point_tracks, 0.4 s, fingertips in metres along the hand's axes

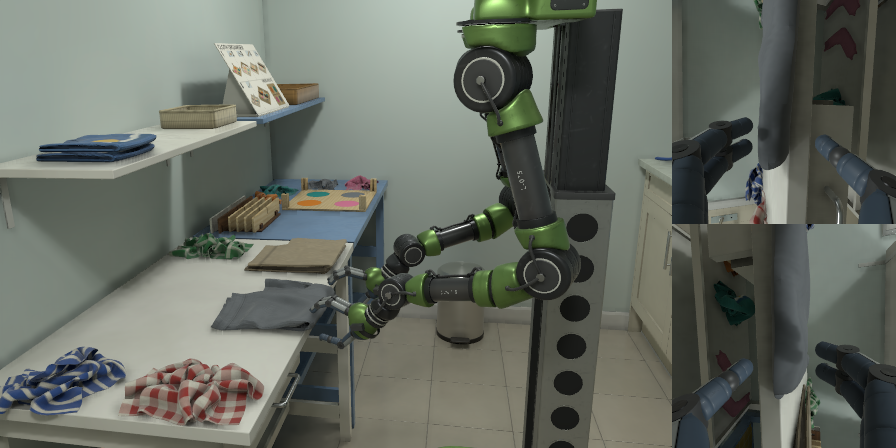R 1 192 1639, -97 24 1, -23 -93 -28, 60, tips 0 -39 145, 12 38 146, -12 38 146. L -36 245 1458, -87 11 48, 22 96 18, 60, tips 0 39 145, 12 -38 146, -12 -38 146. Base. Camera 1451, -3 -96 -28
0: (377.2, 281.4, 1.638)
1: (338.8, 304.5, 1.650)
2: (332.1, 278.8, 1.628)
3 thumb: (0.000, -0.039, 0.145)
4 index: (0.012, 0.038, 0.146)
5 middle: (-0.012, 0.038, 0.146)
10: (363.6, 320.3, 1.400)
11: (323.9, 336.4, 1.465)
12: (316.8, 306.5, 1.451)
13 thumb: (0.000, 0.039, 0.145)
14 index: (0.012, -0.038, 0.146)
15 middle: (-0.012, -0.038, 0.146)
base: (0.000, 0.000, 0.000)

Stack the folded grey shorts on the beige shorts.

0: (372.7, 281.5, 1.639)
1: (334.5, 304.7, 1.652)
2: (327.6, 279.0, 1.629)
4 index: (0.012, 0.039, 0.146)
5 middle: (-0.012, 0.039, 0.146)
10: (358.5, 320.4, 1.404)
11: (319.2, 336.7, 1.469)
12: (312.0, 306.6, 1.455)
14 index: (0.012, -0.037, 0.147)
15 middle: (-0.012, -0.038, 0.147)
